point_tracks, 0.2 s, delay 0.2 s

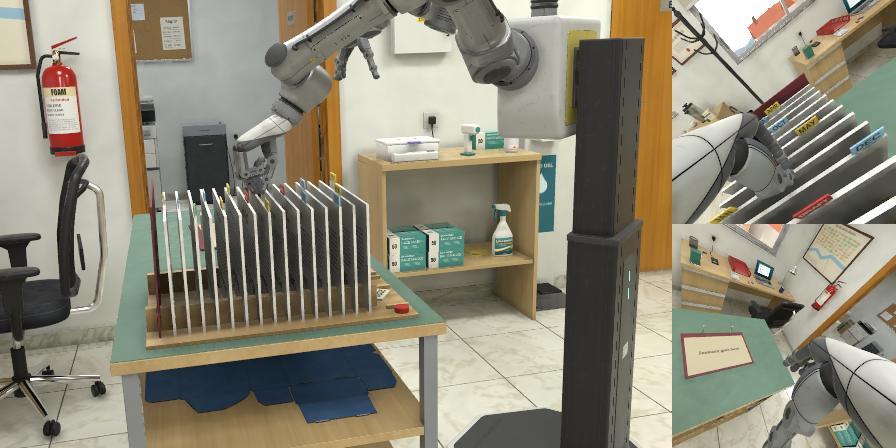R 56 -414 1994, 4 97 23, -81 -10 57, 104, tips 9 -10 133, 25 112 135, 7 113 135, -11 113 131. L -157 -71 1425, 3 97 23, 97 -8 22, 0, tips 17 -42 133, 19 -56 133, 7 -47 79, -11 -44 70. Base. Camera 1333, -3 -97 -23
0: (353.7, 29.4, 1.967)
1: (373.9, 73.7, 1.959)
2: (336.9, 74.4, 2.030)
3: (0.009, -0.010, 0.133)
4: (0.025, 0.112, 0.135)
5: (0.007, 0.113, 0.135)
6: (-0.011, 0.113, 0.131)
10: (252.4, 126.4, 1.398)
11: (261.0, 186.7, 1.428)
12: (251.0, 187.5, 1.423)
13: (0.017, -0.042, 0.133)
14: (0.019, -0.056, 0.133)
15: (0.007, -0.047, 0.079)
16: (-0.011, -0.044, 0.070)
base: (0.000, 0.000, 0.000)

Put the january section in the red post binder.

0: (353.5, 29.5, 1.967)
1: (373.6, 73.8, 1.959)
2: (336.7, 74.5, 2.030)
10: (253.1, 137.4, 1.402)
11: (261.6, 197.3, 1.432)
12: (251.6, 198.1, 1.427)
13: (0.017, -0.041, 0.134)
14: (0.018, -0.060, 0.135)
15: (0.007, -0.047, 0.080)
16: (-0.011, -0.044, 0.071)
